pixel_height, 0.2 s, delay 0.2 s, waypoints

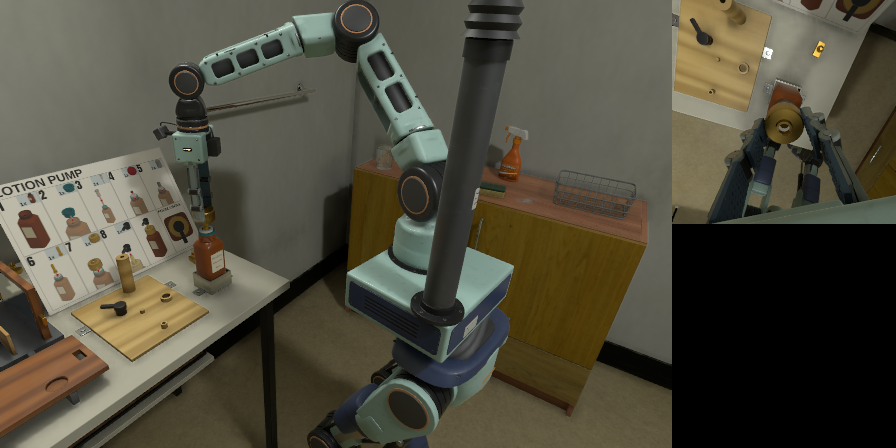R -289 408 861, 0 100 0, 2 0 100, 48. Camera 622, 2 45 89, 100 -4 0

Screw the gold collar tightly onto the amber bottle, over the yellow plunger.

R203216191500501500490
